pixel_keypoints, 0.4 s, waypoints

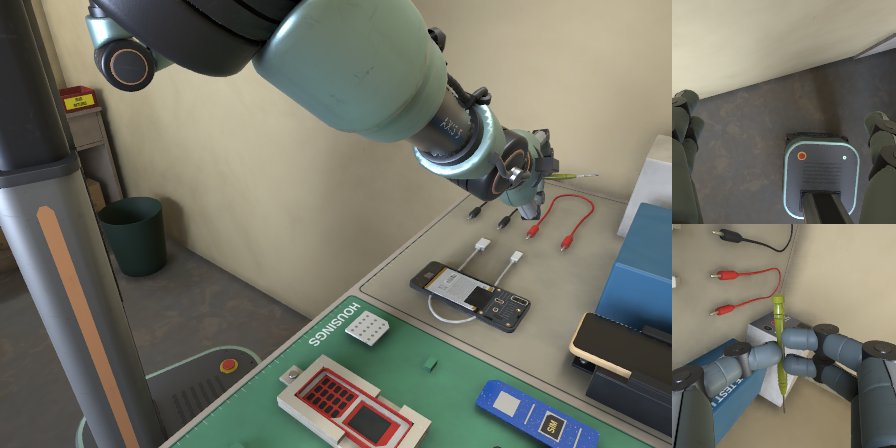R 281 -66 618, 62 0 79, 1 -100 0, 0, tips 0 -10 130, 12 6 131, -12 6 131. L -107 -361 1070, 30 69 65, 55 43 -72, 126, tips 0 75 145, 12 -74 147, -12 -74 147. Base. Camera 398, 0 -86 -51

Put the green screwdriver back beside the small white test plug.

R679429506693483509689465521t500517488i500483487m500482484 L435200500 B500500500
